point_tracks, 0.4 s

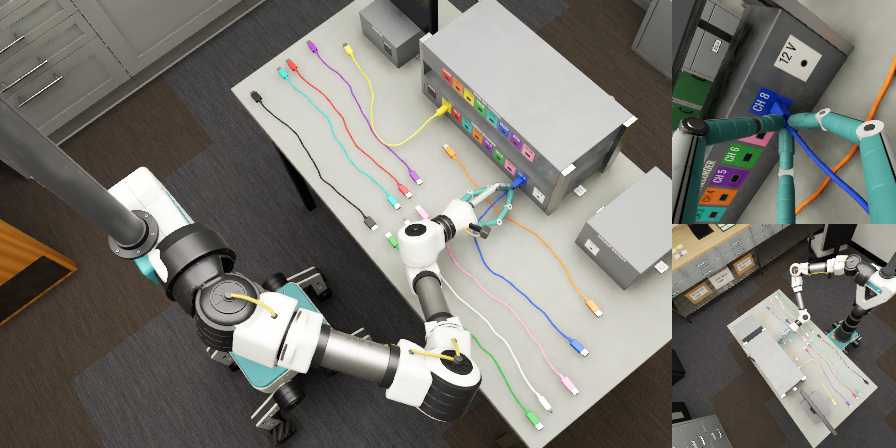R 404 -83 1465, 79 -43 43, -14 56 82, 3, tips 0 -5 197, 7 7 198, -6 6 198. Base. Camera 1428, -15 -36 -92
0: (472.0, 209.1, 1.413)
1: (509.5, 184.4, 1.456)
2: (505.9, 190.4, 1.475)
3: (0.000, -0.005, 0.197)
4: (0.007, 0.007, 0.198)
5: (-0.006, 0.006, 0.198)
base: (0.000, 0.000, 0.000)

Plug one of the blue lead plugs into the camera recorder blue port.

0: (477.8, 204.8, 1.410)
1: (515.4, 180.3, 1.453)
2: (512.0, 185.8, 1.470)
3: (0.000, 0.003, 0.194)
4: (-0.008, -0.004, 0.192)
5: (0.008, -0.004, 0.192)
